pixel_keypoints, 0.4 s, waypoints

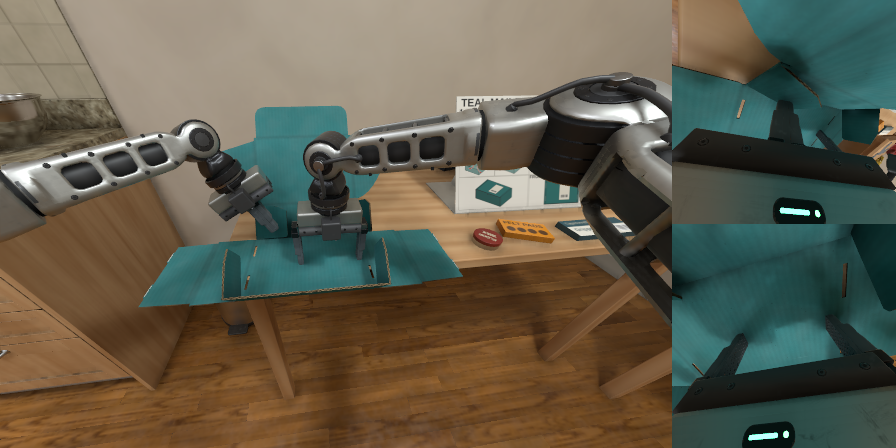R -12 65 463, 0 81 59, 99 -7 9, 109. L -142 3 497, 43 66 61, 84 -54 -1, 0. Base. Head -7 36. Camera 1120, 0 -81 -59

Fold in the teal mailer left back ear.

R492478516461554512526546513 L401440515442497514433506514 E501500
